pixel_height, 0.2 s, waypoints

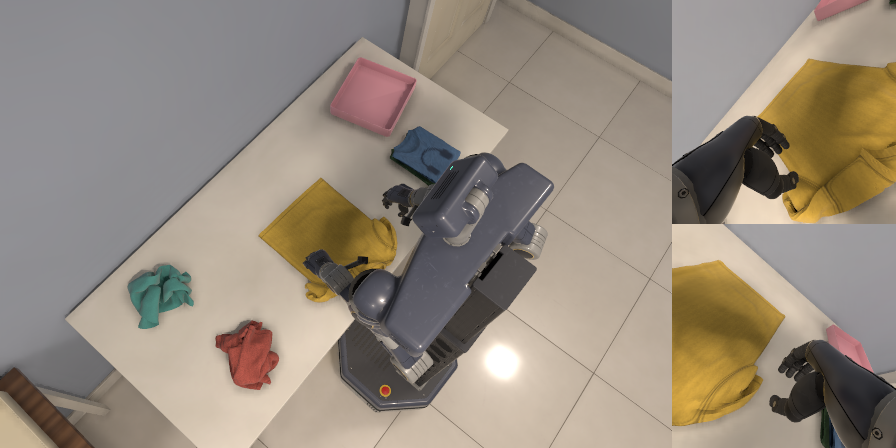R 236 1623 784, 0 100 0, -75 0 66, 36, tips 15 21 124, 21 72 126, 4 73 125, -12 73 122, -28 75 109. L -4 1648 577, 0 100 0, 51 0 -86, 36, tips 15 -21 124, 21 -72 126, 4 -72 125, -12 -73 122, -28 -75 109. Base. Camera 1747, 2 91 41, 100 -2 0

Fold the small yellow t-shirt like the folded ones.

R393208124t500500500i500500500m500500500r500500500l500500500 L328267095497498498501t500500500i500500500m500500500r500500500l500500500 B500500500
